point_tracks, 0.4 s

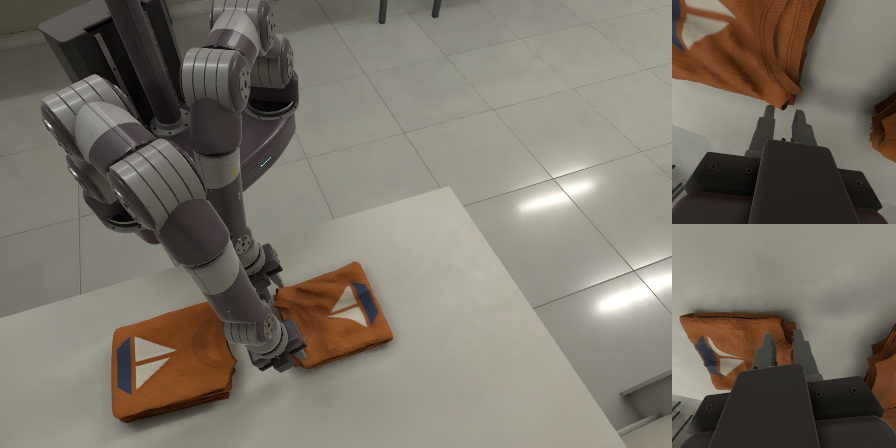R -87 270 862, 23 50 83, -88 48 -4, 25. L -145 136 958, 22 50 84, -90 43 -2, 25. Base. Camera 1732, 0 -58 -82
0: (270.9, 340.1, 0.762)
1: (301.7, 350.7, 0.863)
2: (282.2, 361.6, 0.861)
10: (250.1, 260.6, 0.857)
11: (261.4, 287.9, 0.957)
12: (279.7, 279.2, 0.958)
base: (0.000, 0.000, 0.000)

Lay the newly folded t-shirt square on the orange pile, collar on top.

0: (284.0, 338.7, 0.751)
1: (308.2, 348.3, 0.858)
2: (288.0, 365.0, 0.846)
10: (259.5, 256.5, 0.852)
11: (264.6, 287.1, 0.948)
12: (284.4, 274.9, 0.958)
